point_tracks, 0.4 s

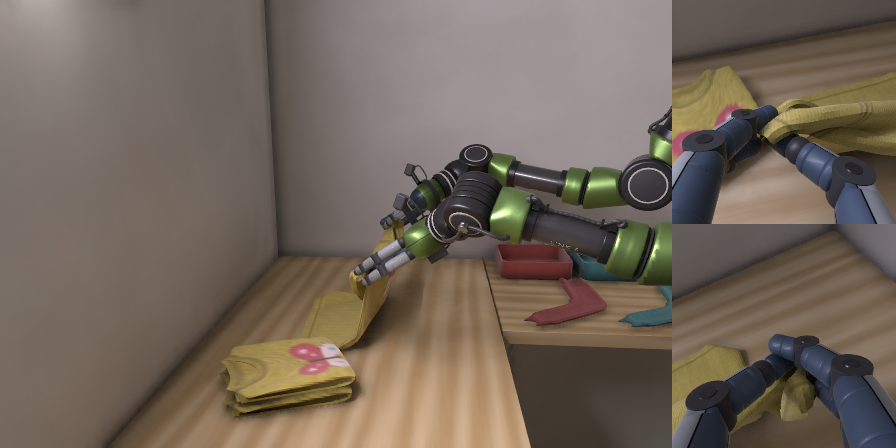R 120 1 1378, -70 55 45, 48 -10 87, 0, tips 0 -1 144, 12 -2 145, -12 7 147. L 60 83 1031, -76 52 38, 40 -7 91, 0, tips 0 -5 142, 12 -13 151, -12 -23 145. Base. Camera 467, -3 -97 -23
0: (428.2, 193.5, 1.324)
1: (385.9, 224.0, 1.369)
2: (389.4, 223.1, 1.386)
3: (0.000, -0.001, 0.144)
4: (0.012, -0.002, 0.145)
5: (-0.012, 0.007, 0.147)
10: (427.4, 235.3, 0.986)
11: (371.8, 270.4, 1.040)
12: (367.7, 272.1, 1.022)
13: (0.000, -0.005, 0.142)
14: (0.012, -0.013, 0.151)
15: (-0.012, -0.023, 0.145)
base: (0.000, 0.000, 0.000)

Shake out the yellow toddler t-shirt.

0: (400.8, 159.4, 1.327)
1: (357.5, 189.1, 1.368)
2: (361.3, 189.1, 1.386)
3: (0.000, 0.026, 0.126)
4: (0.012, -0.022, 0.132)
5: (-0.012, -0.019, 0.134)
10: (386.9, 189.5, 0.985)
11: (332.0, 224.5, 1.041)
12: (327.1, 225.5, 1.022)
13: (0.000, -0.012, 0.138)
14: (0.012, 0.012, 0.140)
15: (-0.012, -0.023, 0.144)
